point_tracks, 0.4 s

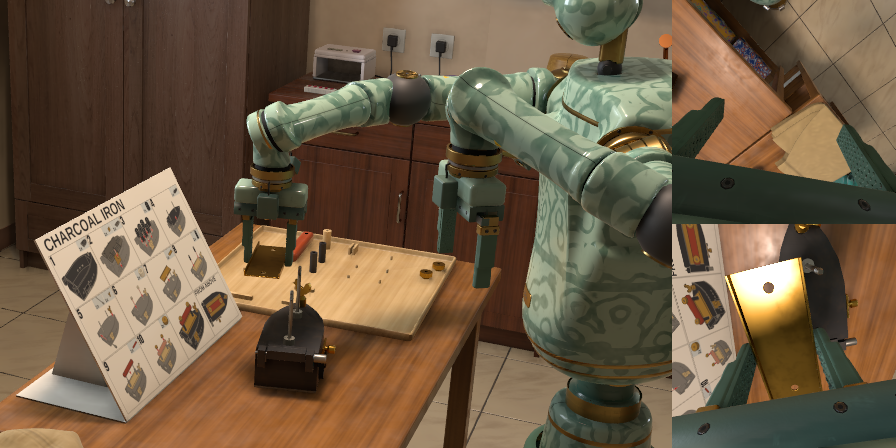R -109 52 1805, -6 94 32, 99 9 -7, 56. L 164 47 1449, -6 94 34, 29 34 -89, 110. Base. Camera 1635, 6 -94 -33
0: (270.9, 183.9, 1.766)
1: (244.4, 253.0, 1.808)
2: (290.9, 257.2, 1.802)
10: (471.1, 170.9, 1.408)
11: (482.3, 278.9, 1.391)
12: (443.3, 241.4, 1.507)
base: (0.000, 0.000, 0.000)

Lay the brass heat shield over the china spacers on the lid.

0: (279.3, 187.2, 1.767)
1: (255.7, 256.7, 1.807)
2: (297.3, 260.1, 1.803)
10: (471.4, 170.8, 1.408)
11: (482.5, 278.8, 1.391)
12: (443.5, 241.3, 1.507)
